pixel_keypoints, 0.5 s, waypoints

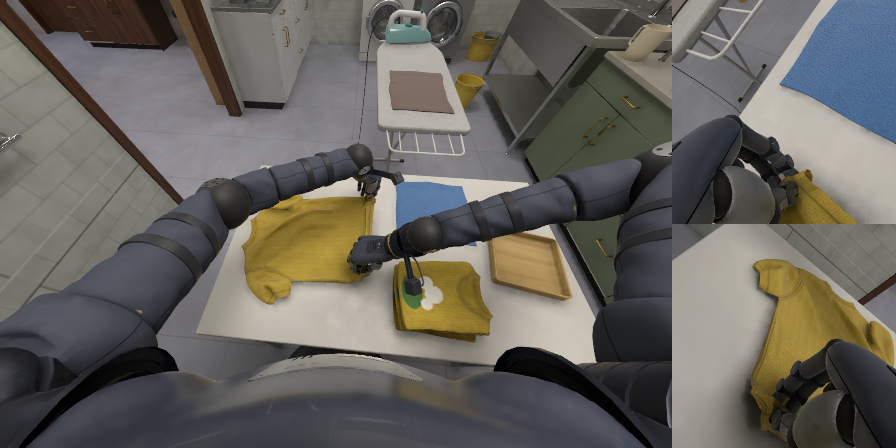R 74 124 607, 1 54 84, -98 -15 10, 0, tips 17 44 122, 21 59 126, 4 57 125, -13 52 122, -28 54 110. L 110 -87 740, -4 66 75, -51 64 -58, 0, tips 17 -46 121, 23 -58 126, 4 -55 124, -13 -52 122, -28 -54 110. Base. Head 0 57. Camera 632, 0 -54 -84

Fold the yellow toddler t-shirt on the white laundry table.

R538545529537573524529572525t501521490i499482493m500492497r500501500l500500500 L544420525537468519539464519t502482491i497517493m501504498r500499500l500500500 B500500500 E499500
